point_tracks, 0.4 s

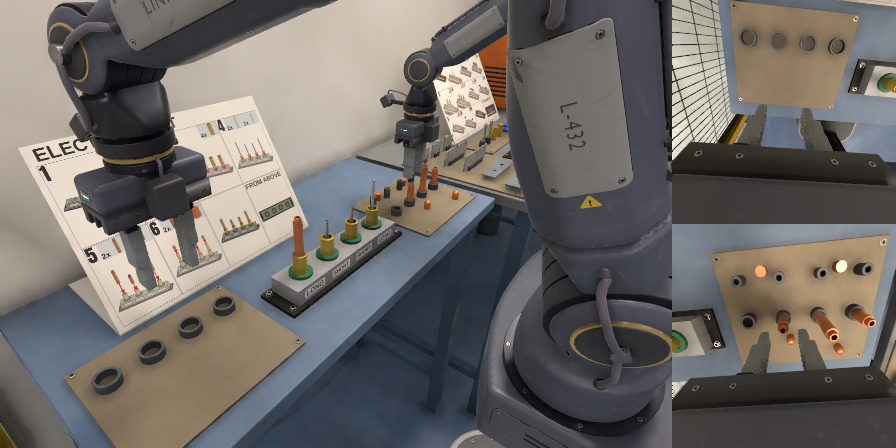R 178 -125 928, 0 86 50, 63 -39 67, 34. L -187 46 448, 0 87 50, 63 -39 67, 42. Base. Camera 448, 0 -86 -50
0: (417.4, 117.0, 0.868)
1: (406.0, 172.3, 0.910)
2: (417.9, 165.4, 0.946)
10: (141.2, 162.9, 0.388)
11: (191.8, 252.1, 0.468)
12: (141.2, 277.4, 0.427)
base: (0.000, 0.000, 0.000)

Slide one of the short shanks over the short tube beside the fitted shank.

0: (417.1, 118.6, 0.868)
1: (405.7, 173.9, 0.910)
2: (417.5, 166.8, 0.947)
10: (141.4, 162.8, 0.387)
11: (191.9, 252.0, 0.468)
12: (141.3, 277.4, 0.427)
